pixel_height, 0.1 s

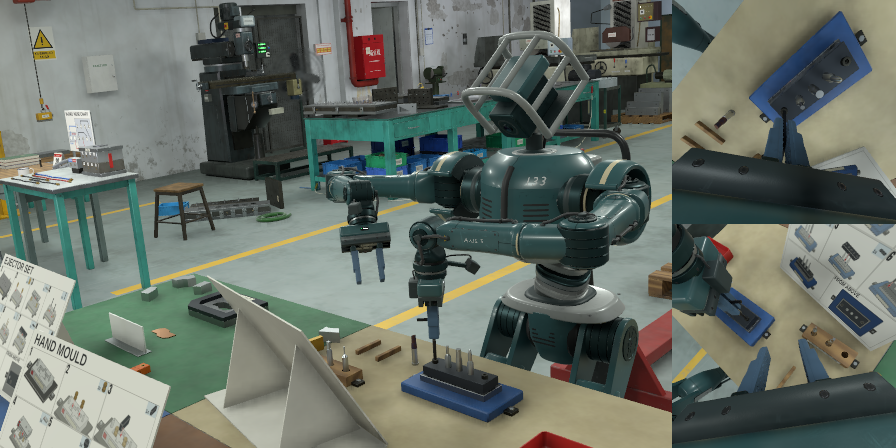R 34 493 1564, 4 79 -62, -100 1 -5, 40. L 153 578 1427, 0 100 0, -19 0 -98, 5. Base. Camera 703, -2 23 97, 100 9 0

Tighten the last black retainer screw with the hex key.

L433329129499493500495
